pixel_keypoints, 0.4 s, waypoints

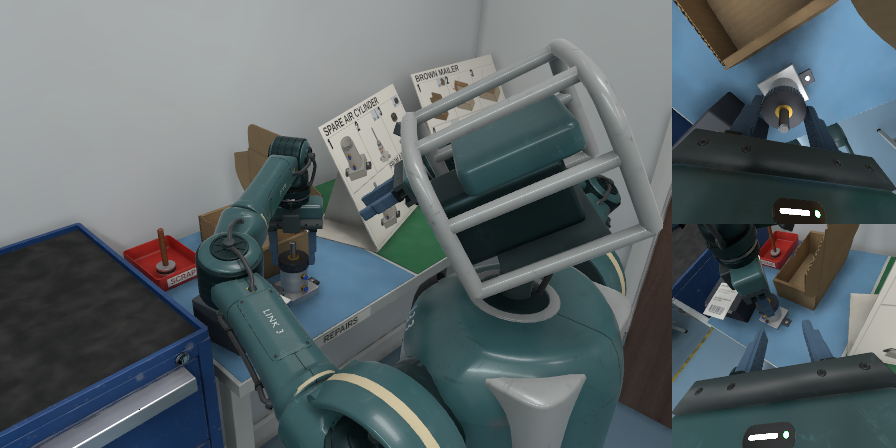R 61 -34 1050, -79 50 36, 11 -46 88, 49. L -81 64 1068, -1 88 47, 100 -1 3, 58. Base. Camera 1493, 1 -88 -47

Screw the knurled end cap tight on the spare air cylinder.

R585421500 L455464501480548500434548501 B500500500
